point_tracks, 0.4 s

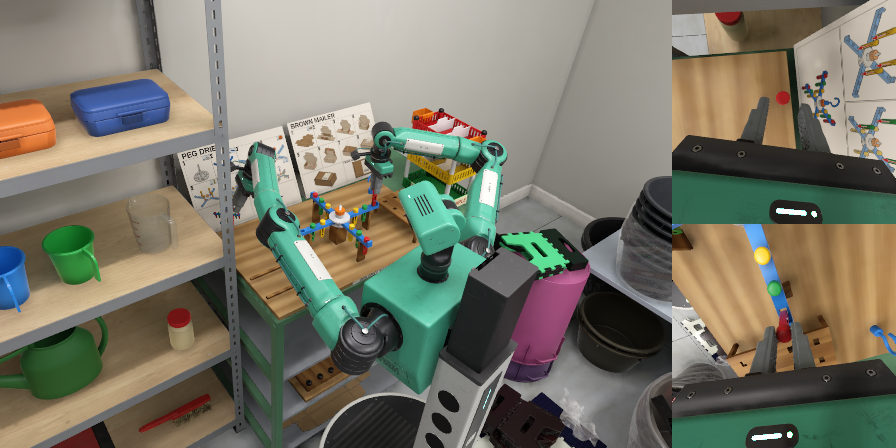R 138 -124 1827, -8 79 60, -46 -57 69, 17. L -344 -63 1793, -49 78 38, -38 -58 72, 34. Base. Camera 1166, 7 -80 -60
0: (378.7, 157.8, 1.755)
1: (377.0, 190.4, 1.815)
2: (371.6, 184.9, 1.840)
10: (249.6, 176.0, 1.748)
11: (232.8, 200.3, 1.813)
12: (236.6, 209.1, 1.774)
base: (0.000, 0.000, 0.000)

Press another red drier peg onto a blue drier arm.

0: (378.4, 160.6, 1.761)
1: (375.5, 191.7, 1.827)
2: (372.6, 188.7, 1.840)
10: (249.5, 176.0, 1.748)
11: (232.8, 200.3, 1.813)
12: (236.6, 209.1, 1.774)
